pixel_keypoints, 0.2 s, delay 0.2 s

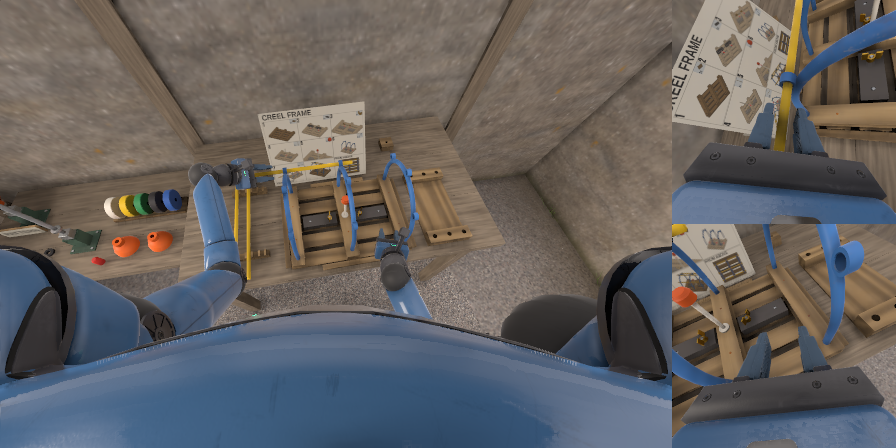R 180 36 804, 12 -46 88, 99 13 -6, 40. L -243 -183 845, 63 -20 75, 14 98 14, 30. Base. Head 0 63. Camera 874, 0 -45 -89

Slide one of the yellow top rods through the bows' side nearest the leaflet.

R554544500 L377430491 B500500500 E499500
